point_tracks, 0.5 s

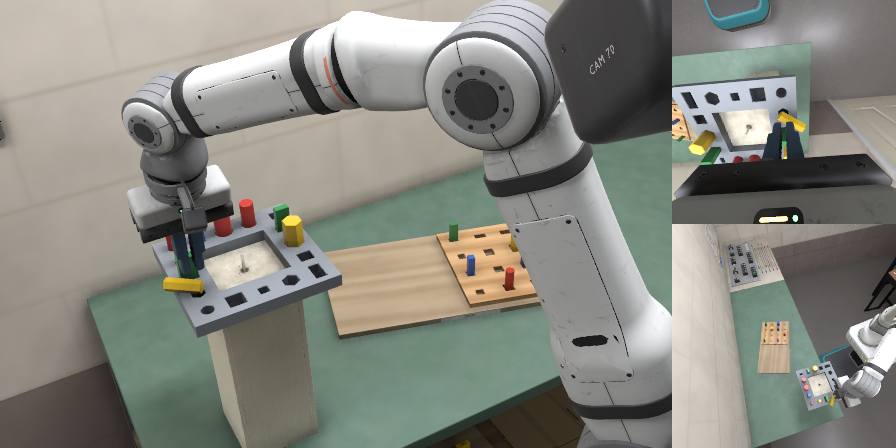R -181 45 986, 0 73 69, -89 31 -33, 6. Camera 1738, -7 -82 -56
0: (177.2, 186.5, 0.904)
1: (199.8, 256.2, 0.991)
2: (179.9, 262.9, 0.982)

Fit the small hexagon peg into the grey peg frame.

0: (183.2, 185.5, 0.907)
1: (206.5, 251.4, 1.000)
2: (173.8, 267.1, 0.977)
